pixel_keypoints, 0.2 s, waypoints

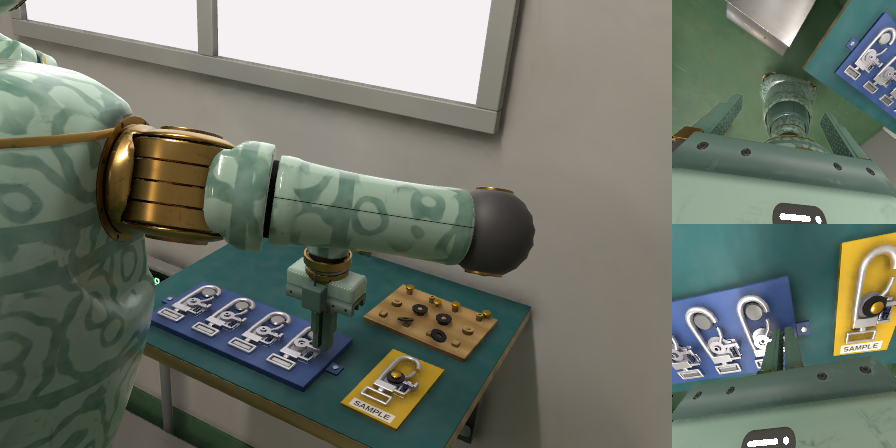R -20 178 1008, -6 90 42, 88 25 -41, 5. L -440 -16 986, -6 91 42, 98 14 -16, 110. Camera 629, 6 -90 -42

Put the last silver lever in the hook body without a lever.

R490573501480672500492677502 L197369500
